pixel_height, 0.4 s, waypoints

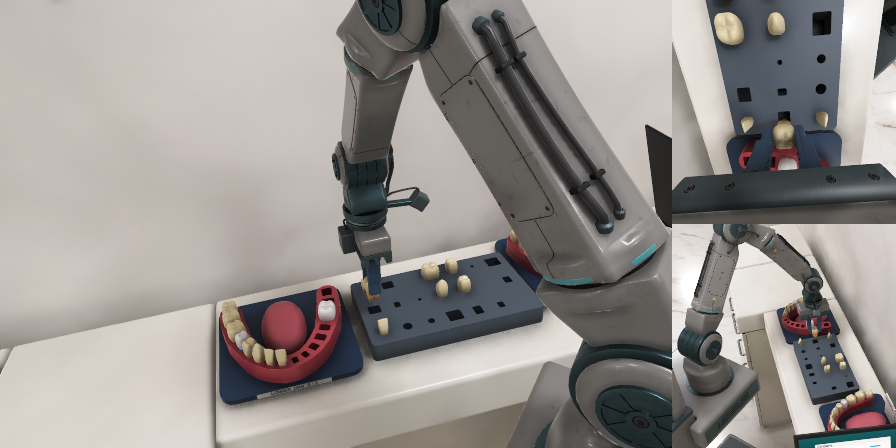R 1 527 671, 0 100 1, 21 1 -98, 25. Base. Camera 627, -6 52 85, 99 11 0

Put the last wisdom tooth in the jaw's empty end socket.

R352261132500450499475 B500500500
